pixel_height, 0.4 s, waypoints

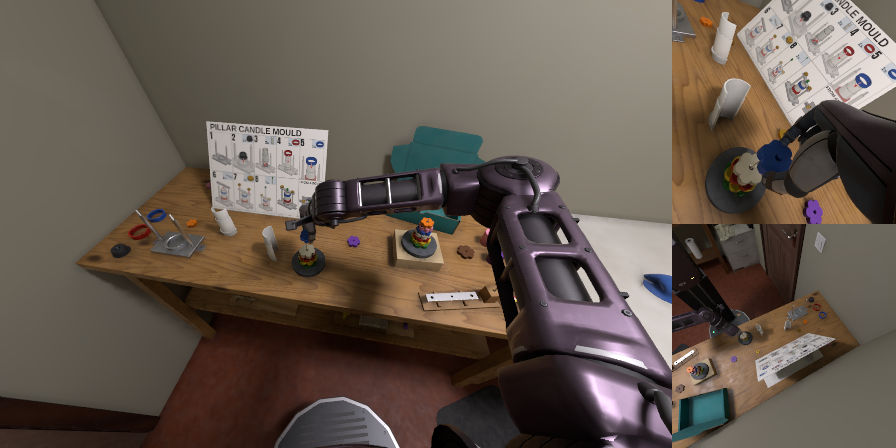R -72 435 381, -11 99 -5, -39 1 92, 19, tips 13 17 104, 13 60 106, 6 38 53, -8 35 48, -18 35 43. Base. Camera 573, 0 72 69, 100 0 0

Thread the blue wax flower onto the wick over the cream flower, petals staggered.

R304232136501503500485t501514497i501486497m500500500r500500499l501499500 B500500500
